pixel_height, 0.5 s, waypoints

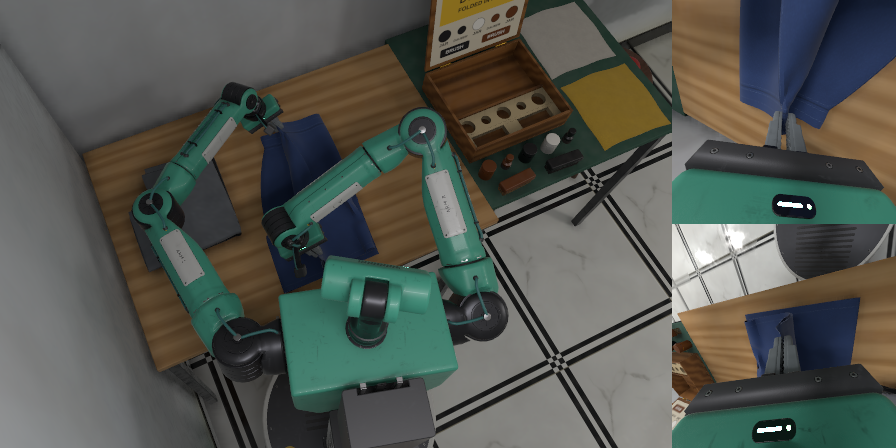R -12 1423 564, 37 93 9, -85 38 -36, 2. L -131 1476 972, 40 90 19, -81 44 -38, 8. Base. Camera 1559, 2 91 41, 100 -3 0

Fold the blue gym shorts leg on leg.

R300264086506503479499 L272130061511500476497 B500500500
